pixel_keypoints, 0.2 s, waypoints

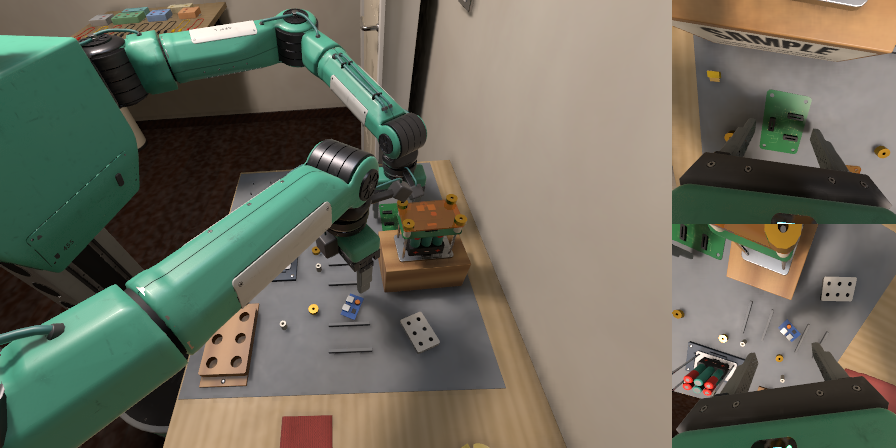R 21 74 551, 7 66 75, 54 61 -58, 80. L 142 -31 765, 7 66 75, -100 7 4, 80. Base. Camera 592, -7 -66 -75

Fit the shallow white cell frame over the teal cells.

R539523480522556486555621480 L561421500 B500500500
